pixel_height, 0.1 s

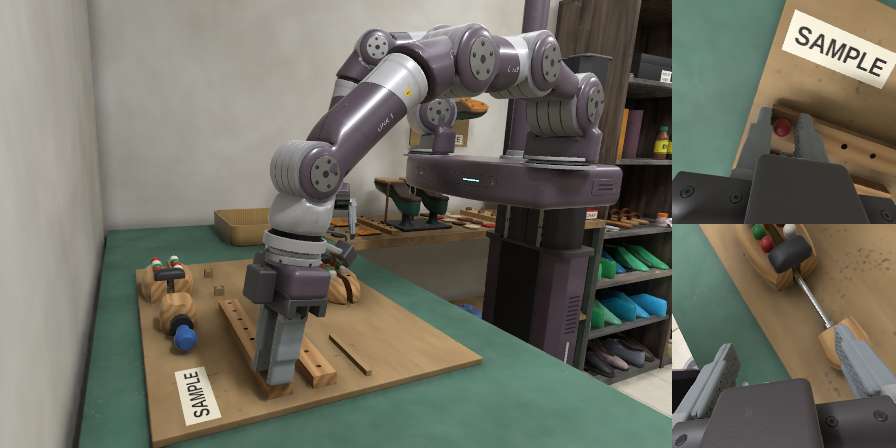R -8 211 967, 4 77 -64, -100 1 -5, 94. L -63 256 451, -15 98 -10, -58 0 81, 25. Base. Camera 298, 1 19 98, 100 -3 0

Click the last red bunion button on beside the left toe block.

R328231087 L272365042500500500475 B500500500
